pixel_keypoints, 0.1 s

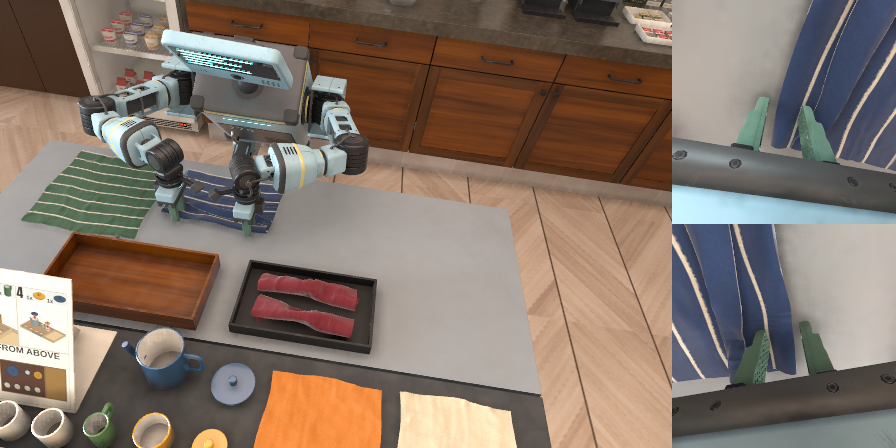R -456 -35 1343, -8 67 74, -13 72 -68, 34. L -247 8 1327, -8 66 74, 13 -73 67, 33. Base. Camera 1010, 9 -68 -73

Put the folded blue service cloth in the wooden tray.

R335436501 L411459502 B500500500
